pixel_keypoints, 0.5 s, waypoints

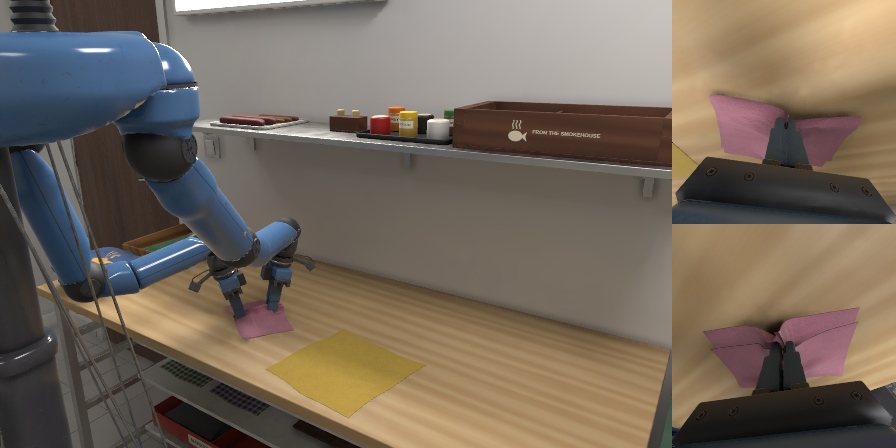R -184 231 1557, -21 96 20, 40 27 -87, 8. L -270 246 1525, 25 89 39, -38 -27 88, 3. Base. Camera 724, -2 -95 -30

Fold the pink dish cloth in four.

R442543493434601491436605496 L388558493402612491403615496 B500500500
